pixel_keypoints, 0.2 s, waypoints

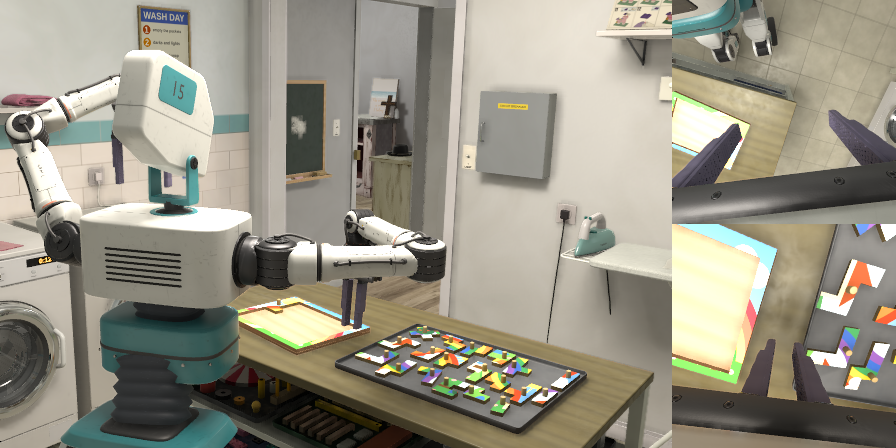R 40 249 1787, -8 99 15, 80 15 -59, 26. L -500 -112 1836, -2 98 21, -97 -7 25, 128. Base. Camera 697, 2 -98 -21

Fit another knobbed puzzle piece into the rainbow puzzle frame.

R529584476518652476535657478 L306365500 B500500500
